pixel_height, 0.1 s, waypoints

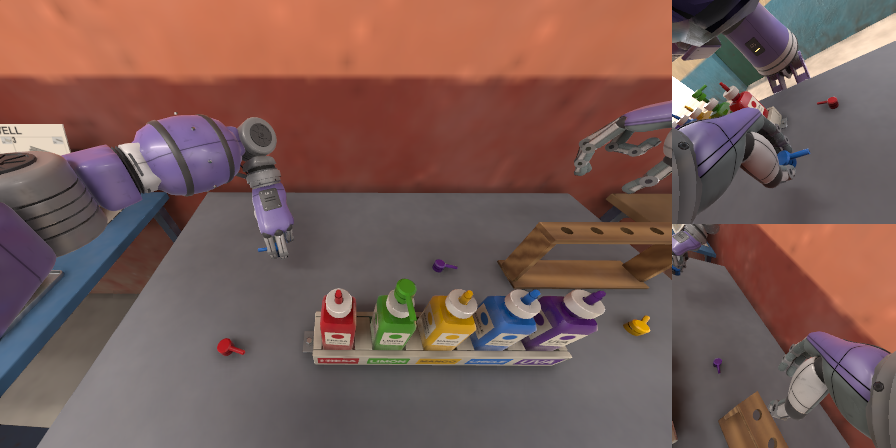R 442 202 313, 0 100 0, -49 0 87, 46, tips 15 16 124, 24 77 125, 6 77 125, -10 40 66. L -131 386 313, -1 100 0, -40 0 91, 17, tips 15 -32 124, 24 -63 125, 6 -65 125, -10 -42 57. Base. Head 0 45. Camera 490, 0 71 71, 100 0 0

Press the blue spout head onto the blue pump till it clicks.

R606175288500501500499t500500500i500500500r500500500 L300243121500479499486t503476491i498511496m499513495r500499499 B500500500 E498499
